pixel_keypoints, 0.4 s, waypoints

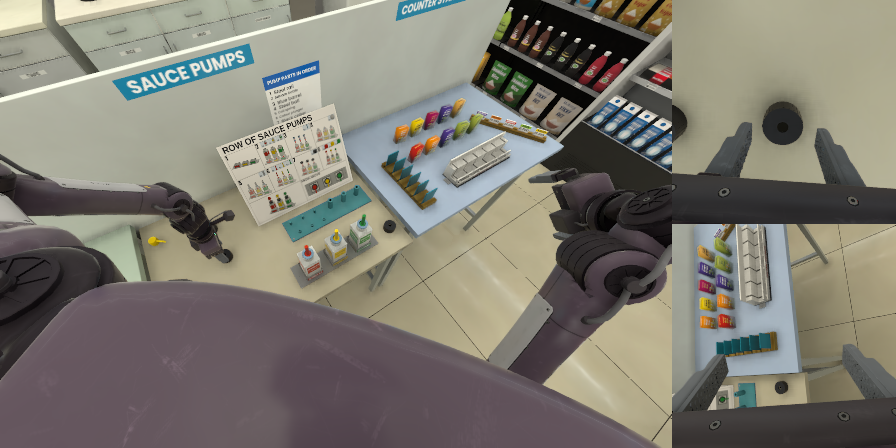R 412 -32 467, 20 -15 97, 44 90 5, 110. L -382 91 807, 0 50 86, 51 74 -44, 60. Base. Camera 1580, 0 -50 -87

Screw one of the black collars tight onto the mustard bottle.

R766484500698428500725519501 L374522547 B500500500
